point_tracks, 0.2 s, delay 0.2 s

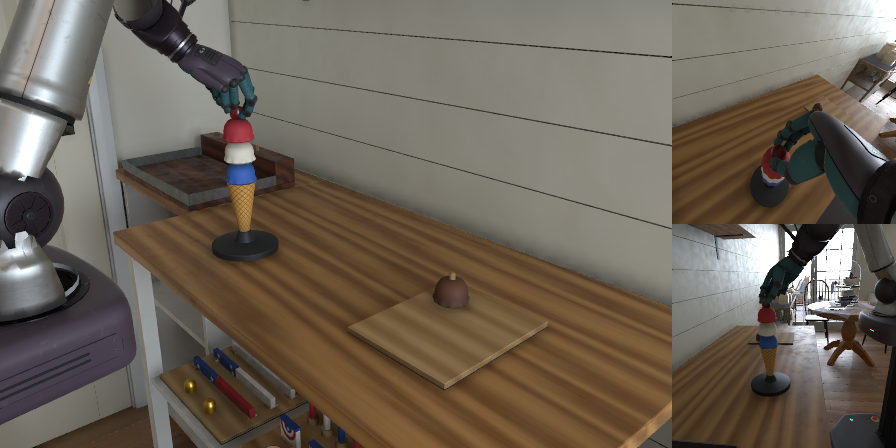R -182 -210 1127, 12 68 73, 95 12 -27, 17, tips 19 28 124, 26 61 126, 6 61 126, -10 43 56, -22 42 51. Camera 493, -1 -93 -36
0: (217.9, 49.7, 1.039)
1: (225.7, 106.9, 1.132)
2: (244.5, 108.4, 1.121)
3: (0.019, 0.028, 0.124)
4: (0.026, 0.061, 0.126)
5: (0.006, 0.061, 0.126)
6: (-0.010, 0.043, 0.056)
7: (-0.022, 0.042, 0.051)

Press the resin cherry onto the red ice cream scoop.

0: (214.9, 35.2, 1.019)
1: (212.0, 94.4, 1.116)
2: (252.4, 97.6, 1.094)
3: (0.015, 0.003, 0.123)
4: (0.026, 0.085, 0.125)
5: (0.006, 0.086, 0.125)
6: (-0.010, 0.042, 0.060)
7: (-0.022, 0.041, 0.054)
